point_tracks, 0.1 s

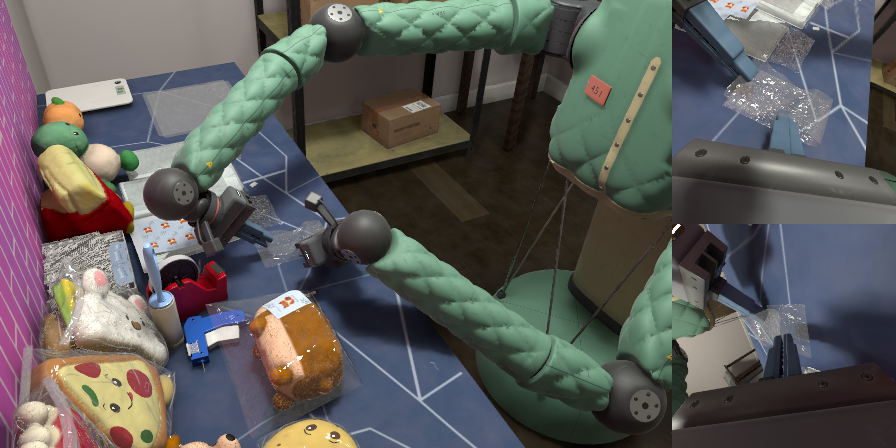R -137 27 1100, 66 37 65, -64 74 23, 2. L -57 43 1112, -49 10 86, 78 -39 49, 0. Camera 1488, 0 -79 -62
0: (211.9, 212.9, 1.022)
1: (266.1, 232.9, 1.098)
2: (259.1, 241.2, 1.103)
10: (336.1, 240.5, 1.008)
11: (309.2, 243.2, 1.117)
12: (300.8, 247.4, 1.107)

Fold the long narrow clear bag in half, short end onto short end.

0: (212.3, 214.3, 1.024)
1: (266.0, 234.5, 1.100)
2: (259.5, 242.2, 1.105)
10: (336.0, 241.1, 1.009)
11: (309.2, 244.0, 1.118)
12: (300.8, 248.2, 1.108)
